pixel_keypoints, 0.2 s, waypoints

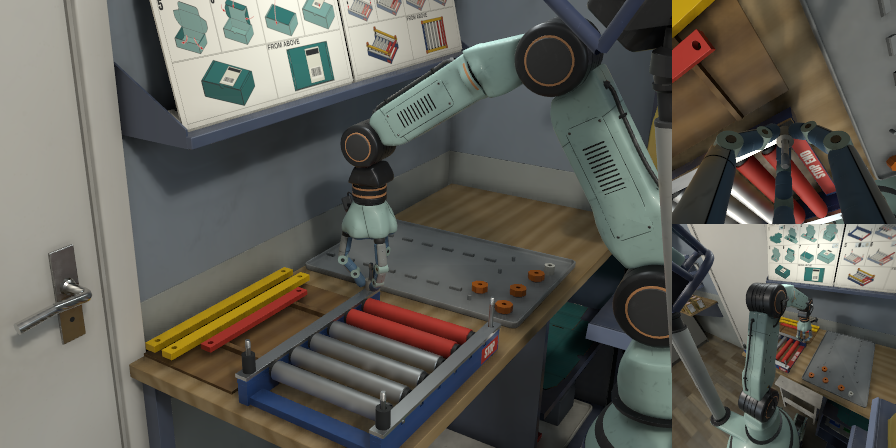R 60 98 1397, 2 93 36, 99 2 -11, 15, tips 0 -14 146, 13 7 147, -15 8 147. Base. Camera 1527, -1 -93 -37

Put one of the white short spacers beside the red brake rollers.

R532489501527582500538583501t500500499i500500500m500500500 B500500500
